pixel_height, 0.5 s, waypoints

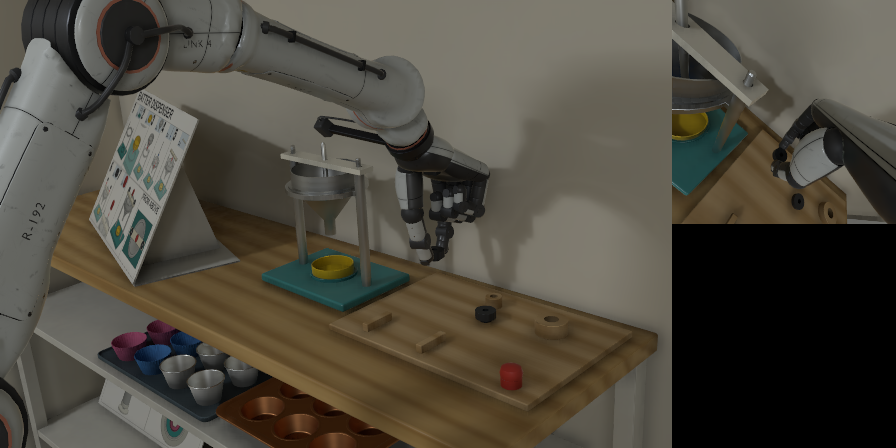R 112 449 1160, 1 100 1, 61 -1 79, 11, tips 22 43 176, 22 89 178, 10 63 90, -14 59 81, -31 59 73. Camera 539, -2 33 94, 100 8 0

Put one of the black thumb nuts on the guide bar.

R389177200499500501489t501514496i502486496m499502499r500502499l500501499
